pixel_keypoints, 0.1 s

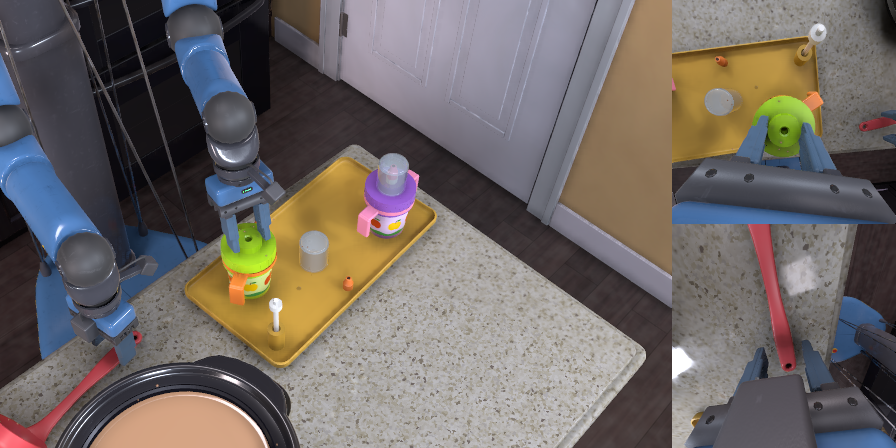R -352 191 1281, -4 64 77, -82 -46 34, 50. L -141 20 1308, 6 78 63, -85 37 -38, 44. Base. Camera 1157, 4 -64 -77

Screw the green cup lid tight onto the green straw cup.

R264615500 L402426501392529500433504502 B500500500
